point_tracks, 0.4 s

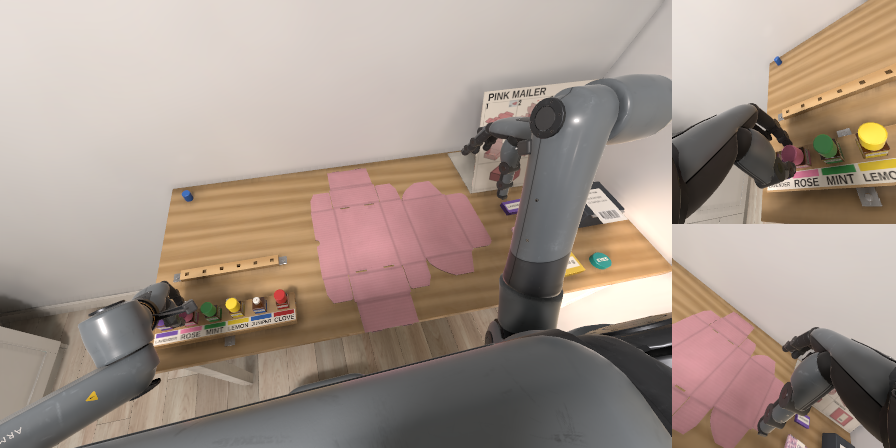R 290 -106 540, 0 56 83, -21 -81 54, 96, tips 17 -13 122, 29 106 123, 6 107 125, -18 107 121. L -347 197 619, 5 62 78, 52 65 -55, 10, tips 15 -27 123, 25 -61 125, 6 -45 64, -14 -42 56. Base. Camera 711, 0 -55 -83
0: (519.7, 113.1, 0.440)
1: (501.7, 190.7, 0.508)
2: (471.2, 147.9, 0.571)
3: (0.017, -0.013, 0.122)
4: (0.029, 0.106, 0.123)
5: (0.006, 0.107, 0.125)
6: (-0.018, 0.107, 0.121)
10: (146.4, 288.4, 0.525)
11: (179.3, 317.8, 0.611)
12: (176.4, 306.7, 0.628)
13: (0.015, -0.027, 0.123)
14: (0.025, -0.061, 0.125)
15: (0.006, -0.045, 0.064)
16: (-0.014, -0.042, 0.056)
base: (0.000, 0.000, 0.000)

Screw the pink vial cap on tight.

0: (519.9, 113.2, 0.440)
1: (501.8, 190.7, 0.508)
2: (471.3, 148.0, 0.571)
10: (147.3, 287.3, 0.527)
11: (177.9, 316.0, 0.614)
12: (177.4, 307.9, 0.626)
13: (0.020, -0.053, 0.114)
14: (0.023, -0.033, 0.111)
16: (-0.014, -0.043, 0.057)
